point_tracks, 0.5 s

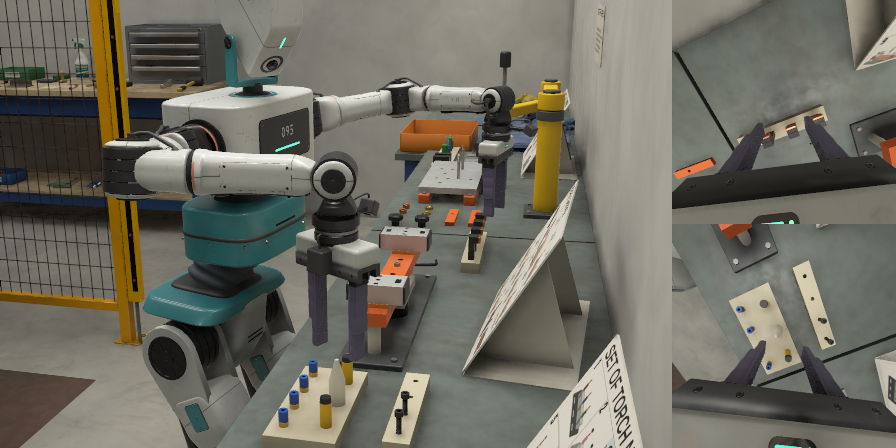R 3 180 1211, 1 96 28, 70 19 -68, 67. L 381 -41 1946, 2 96 28, -47 26 -85, 75. Base. Camera 649, -1 -96 -28
0: (335.9, 267.3, 1.177)
1: (317.1, 334.4, 1.241)
2: (357.9, 351.4, 1.181)
10: (495.0, 157.2, 1.912)
11: (487.1, 210.9, 1.906)
12: (499.0, 201.5, 1.986)
base: (0.000, 0.000, 0.000)

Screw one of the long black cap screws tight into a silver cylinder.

0: (335.2, 267.0, 1.177)
1: (316.5, 334.1, 1.241)
2: (357.2, 351.1, 1.181)
10: (494.8, 157.0, 1.912)
11: (486.9, 210.7, 1.905)
12: (498.9, 201.3, 1.985)
base: (0.000, 0.000, 0.135)
